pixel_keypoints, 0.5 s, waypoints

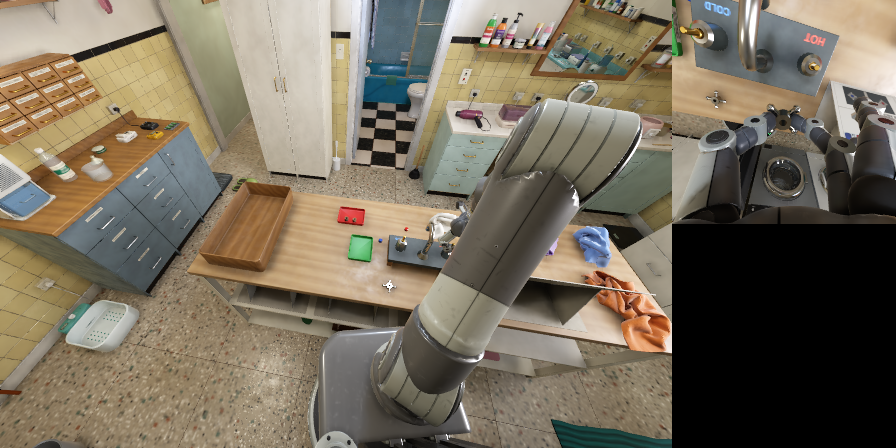R 438 90 838, 0 64 77, 100 -1 0, 17, tips 0 -22 175, 30 99 175, 0 18 177, -30 108 170. Base. Camera 925, 0 -64 -77

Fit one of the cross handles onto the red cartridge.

R637484558620517547624513556t500517493i500499500m500475488r500501499 B500500501
